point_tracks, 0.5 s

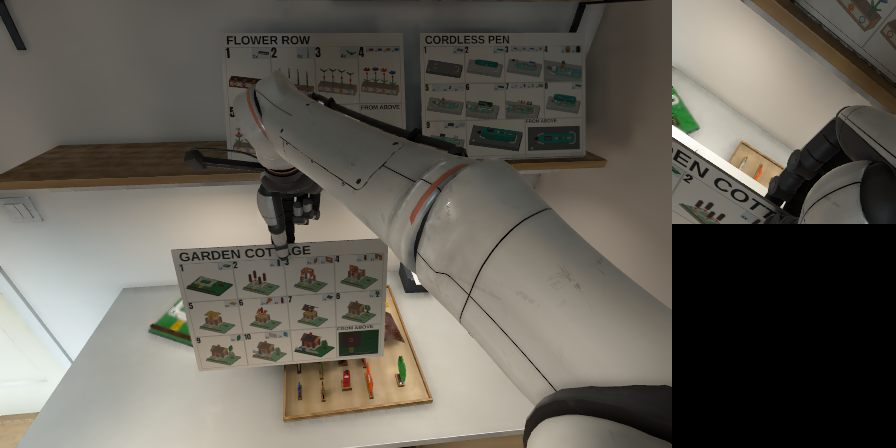R -104 46 609, 1 91 42, -8 -42 91, 0, tips 21 55 176, 33 73 178, 9 73 177, -14 61 79, -31 59 72. Base. Camera 823, 0 -84 -54
0: (276.8, 188.2, 0.558)
1: (281.7, 249.0, 0.600)
2: (282.4, 244.1, 0.618)
3: (0.021, 0.055, 0.176)
4: (0.033, 0.073, 0.178)
5: (0.009, 0.073, 0.177)
6: (-0.014, 0.061, 0.079)
7: (-0.031, 0.059, 0.072)
base: (0.000, 0.000, 0.000)

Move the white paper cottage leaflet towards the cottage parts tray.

0: (326.5, 185.5, 0.583)
1: (328.2, 244.0, 0.624)
2: (327.6, 239.4, 0.642)
3: (0.023, 0.082, 0.165)
4: (0.030, 0.059, 0.172)
5: (0.008, 0.060, 0.169)
6: (-0.014, 0.062, 0.079)
7: (-0.030, 0.059, 0.073)
